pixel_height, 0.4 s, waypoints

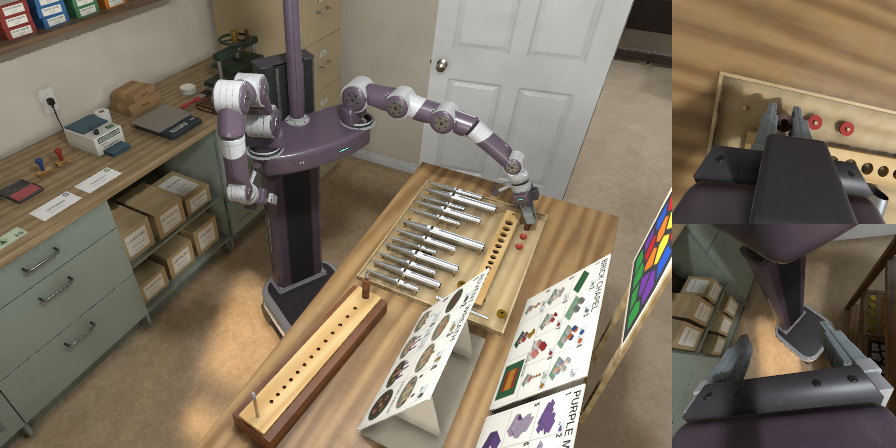R -261 996 1348, 11 68 73, 99 0 -16, 94. L 680 1087 1355, 41 89 -20, -45 0 -89, 21. Base. Camera 1147, 0 63 77, 100 0 0

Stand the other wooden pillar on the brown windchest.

L531213076500500500488 B500500500
